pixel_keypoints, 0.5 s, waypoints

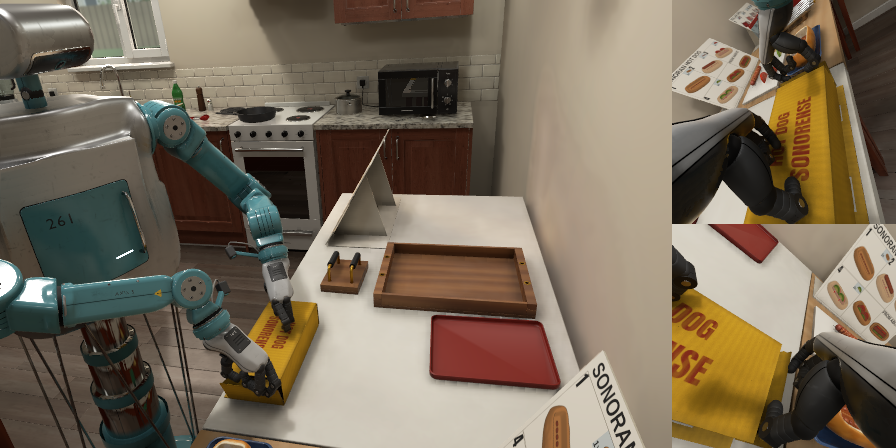R -157 302 864, -4 88 47, 89 25 -39, 28, tips 17 17 107, 16 77 108, 6 43 74. L -117 215 1024, 8 91 41, -37 -35 86, 28, tips 16 -17 107, 16 -77 107, 6 -43 75. Base. Camera 670, -7 -91 -41

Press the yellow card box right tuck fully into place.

R420667503402730503427747508t499499500i500500499m500500500 L439581507442642510449663505t502505501i499498501m501500500 B500500500
